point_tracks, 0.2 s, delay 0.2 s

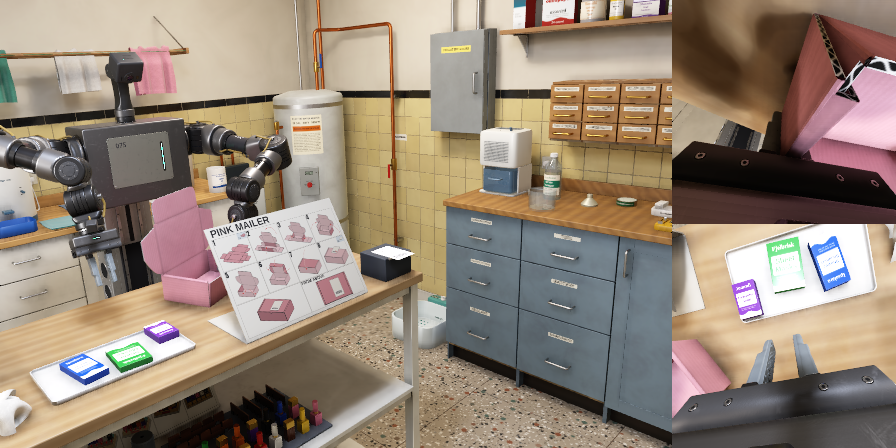R -584 141 1402, 28 96 0, -74 22 -63, 26. L -374 141 1813, -40 82 41, -35 28 -90, 9. Base. Camera 643, -5 -96 -28
0: (91.8, 233.3, 1.402)
1: (114.2, 276.0, 1.417)
2: (95.8, 281.2, 1.388)
10: (233.0, 236.2, 1.764)
11: (218.8, 267.4, 1.800)
12: (223.6, 264.3, 1.826)
base: (0.000, 0.000, 0.000)

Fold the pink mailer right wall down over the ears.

0: (69.9, 239.1, 1.377)
1: (95.0, 280.9, 1.372)
2: (75.6, 286.2, 1.343)
10: (216.3, 234.9, 1.782)
11: (201.6, 268.8, 1.789)
12: (202.2, 265.8, 1.817)
